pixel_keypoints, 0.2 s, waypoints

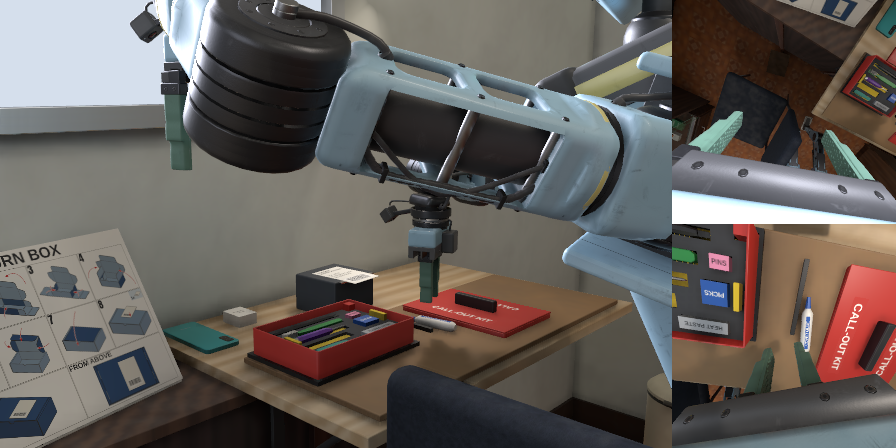R 164 121 1226, 1 98 19, 39 -18 90, 29. L -122 -75 740, 0 98 19, 51 -16 84, 110. Base. Camera 438, -1 -98 -19

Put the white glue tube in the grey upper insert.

R607511514600614515610604512 L381220500 B500500500
